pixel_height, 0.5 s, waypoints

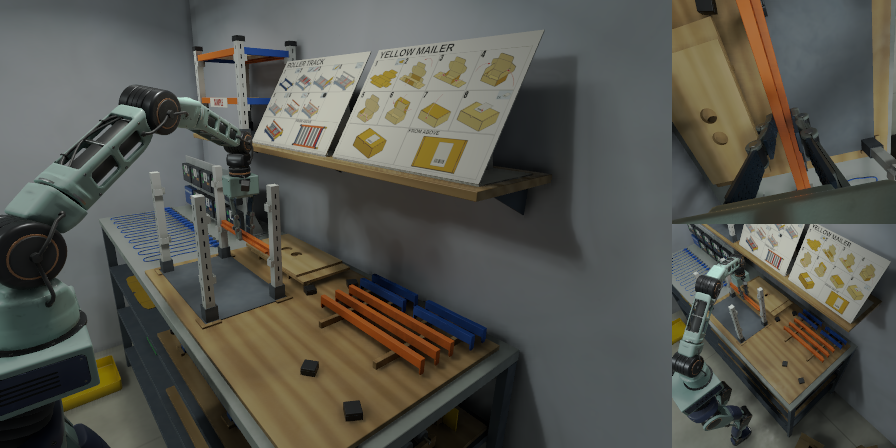R -288 405 1177, 0 100 1, -79 0 -62, 23. Base. Camera 568, 0 30 95, 100 -1 0

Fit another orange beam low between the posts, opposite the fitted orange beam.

R243229169500500500515
